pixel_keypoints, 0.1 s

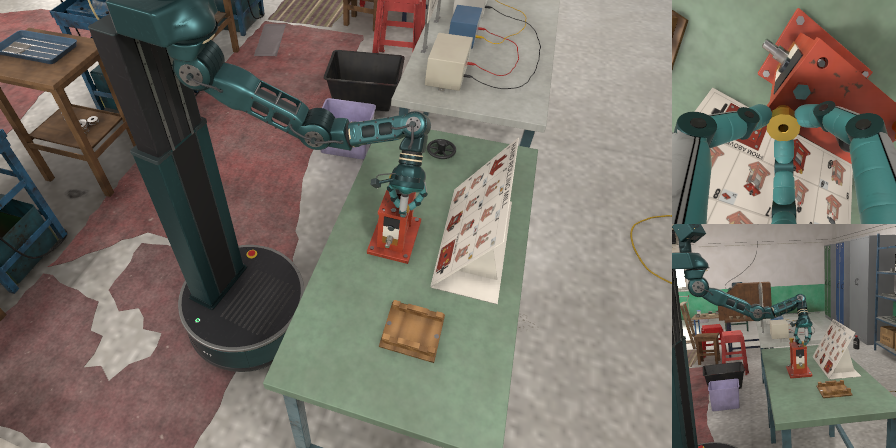R 192 -47 1408, 2 66 75, 24 -73 63, 23, tips 0 -21 151, 17 10 151, -16 9 151. Base. Camera 1233, -2 -66 -75

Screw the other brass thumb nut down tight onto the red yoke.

R571427499565480501569468497t500499500i501500500m499500500 B500500500
